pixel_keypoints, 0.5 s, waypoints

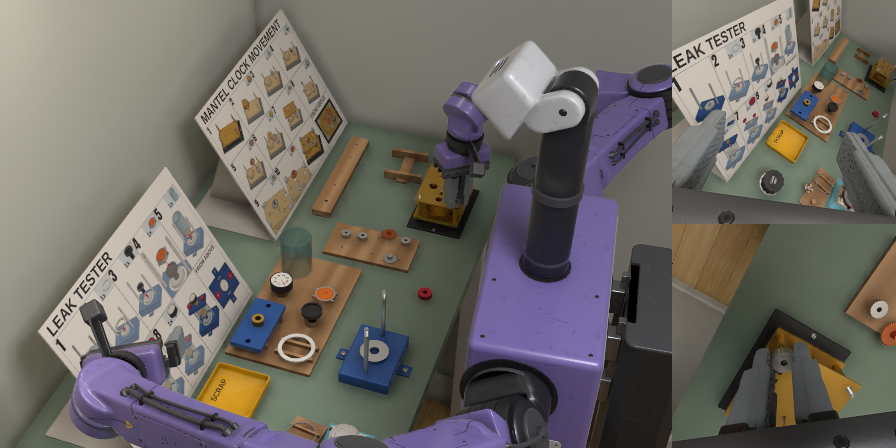R 230 -49 2148, -4 77 63, -93 20 -31, 18. L -263 163 1514, 2 -20 98, 98 -17 -6, 94. Base. Camera 1461, 0 -75 -66

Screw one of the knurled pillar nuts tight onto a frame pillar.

R624385500622463495613458504 L286722500 B500500500
